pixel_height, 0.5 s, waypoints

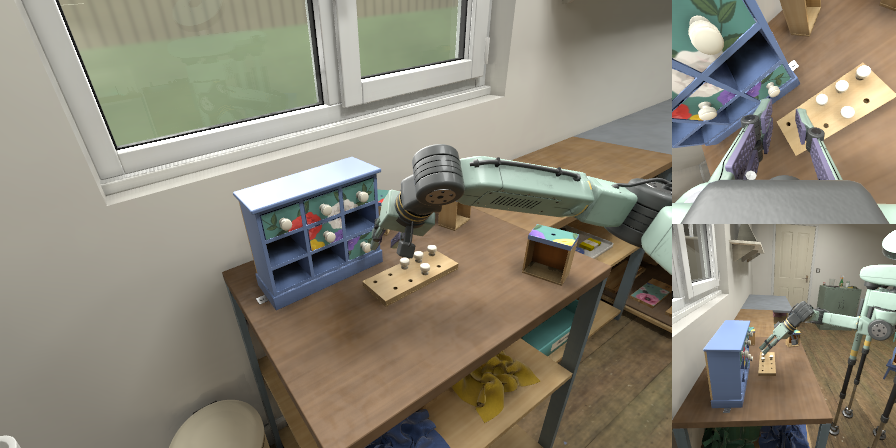R 64 402 643, -26 77 58, 95 33 -1, 30. Base. Camera 528, -5 48 87, 100 10 0

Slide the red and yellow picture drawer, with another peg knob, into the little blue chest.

R403242086436512477500 B500500500
